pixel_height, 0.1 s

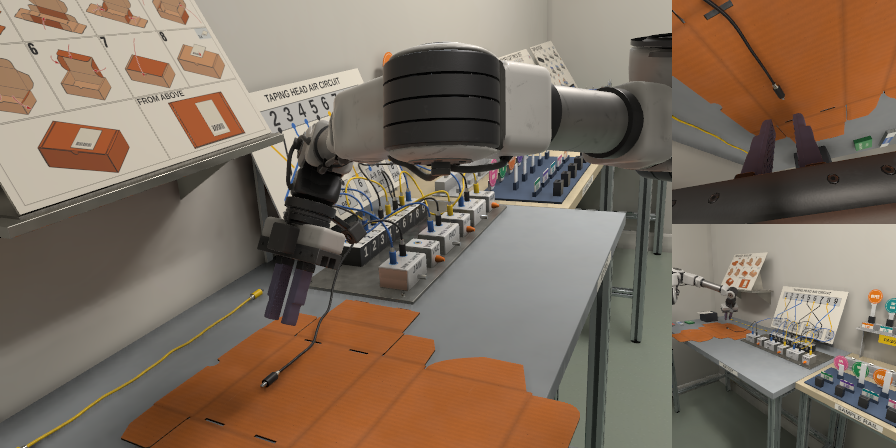R -103 363 767, -33 87 -37, 75 0 -66, 22. Base. Camera 458, -3 30 95, 100 9 0

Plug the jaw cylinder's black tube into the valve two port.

R272327081500499500500
